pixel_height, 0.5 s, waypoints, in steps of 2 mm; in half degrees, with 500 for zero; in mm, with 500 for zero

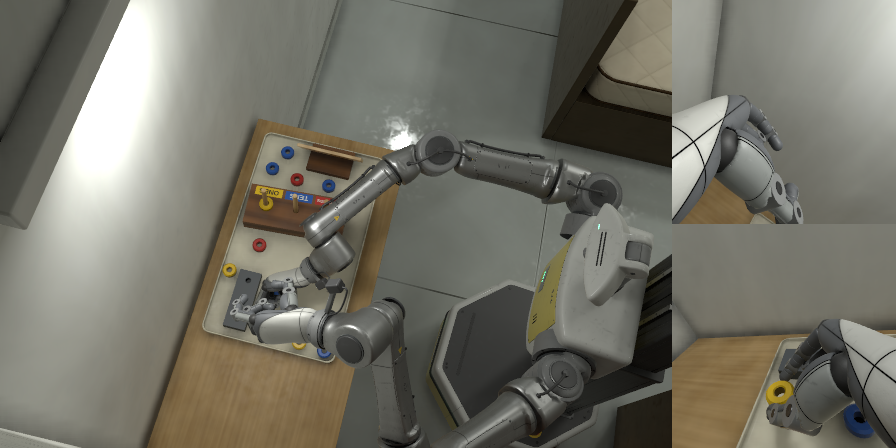R -115 1670 418, -21 67 -71, -96 0 28, 17, tips 15 28 134, 16 75 135, 7 47 72, -11 44 64. L -109 1209 356, -36 57 73, 89 -1 45, 27, tips 15 -21 123, 16 -81 124, 7 -47 80, -11 -43 71. Camera 2517, 2 93 37, 100 -2 0

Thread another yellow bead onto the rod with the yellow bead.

R281271450500505500485t500511498i501490498m500501496r499502496 L258288654500500500501t500500500i500499499m500500500r500500499
